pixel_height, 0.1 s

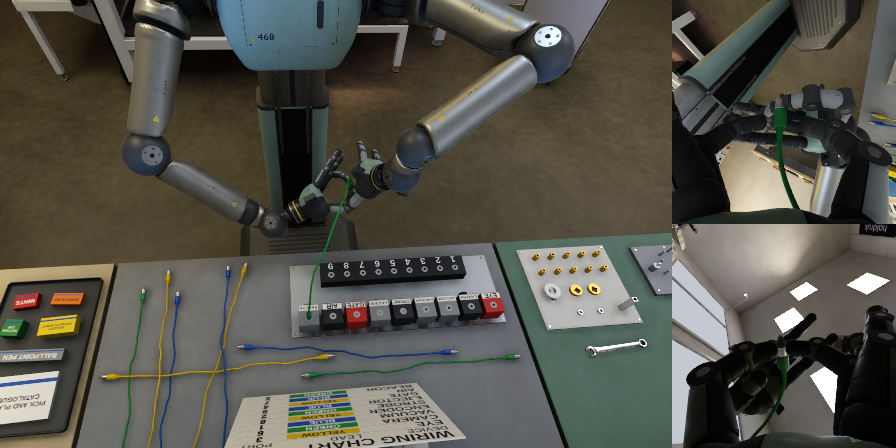R 86 818 688, 87 -31 37, -46 -27 85, 5, tips 0 -15 128, 23 85 142, 0 9 130, -23 85 142. L 81 804 672, -36 78 51, -33 41 -85, 32, tips 0 25 129, 23 -102 129, 0 -24 131, -23 -102 129. Base. Camera 1049, 4 83 56, 100 -5 0

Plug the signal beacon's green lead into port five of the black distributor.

R352182231500500500495t500516490i500500500m500475480r500500500 L349181241502499502501t500500500i500500500m500501500r500500501 B500500500
